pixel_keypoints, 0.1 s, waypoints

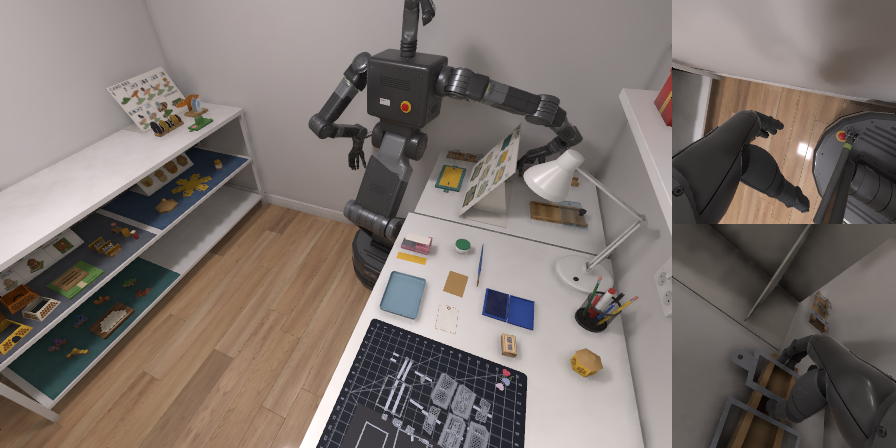R 936 -256 1581, 5 74 67, -90 -26 35, 54, tips 15 12 125, 24 81 125, 6 81 125, -10 40 64, -21 39 58. L 148 -338 1937, 21 96 18, 35 10 -93, 96, tips 15 12 123, 21 -106 124, 4 -106 125, -13 -107 122, -28 -104 102. Base. Camera 1710, -6 -74 -67

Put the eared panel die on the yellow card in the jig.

R700385497698420499684417496t500503500i499497500m500497500r500501497l500501498 L520384500
